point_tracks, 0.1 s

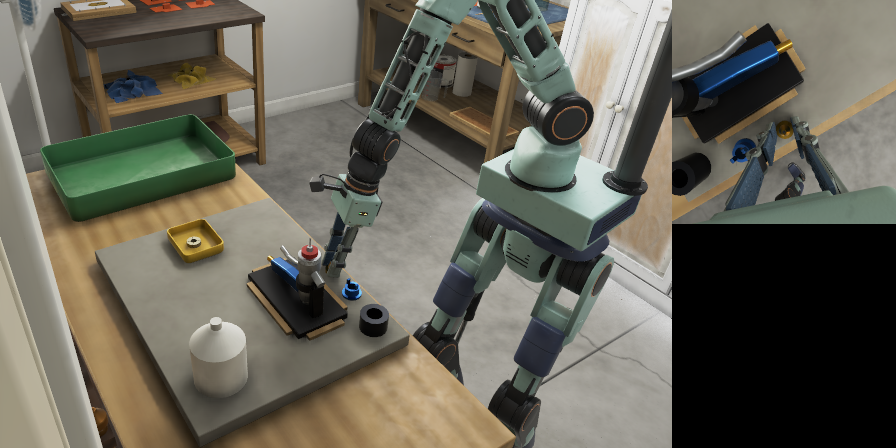R -7 78 1281, -29 82 49, -29 -57 77, 27. Base. Camera 1698, 4 -82 -58
0: (349.4, 212.8, 1.222)
1: (335.0, 268.4, 1.263)
2: (328.6, 254.3, 1.299)
base: (0.000, 0.000, 0.000)

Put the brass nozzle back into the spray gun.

0: (349.7, 209.1, 1.216)
1: (334.7, 263.7, 1.261)
2: (329.3, 252.0, 1.291)
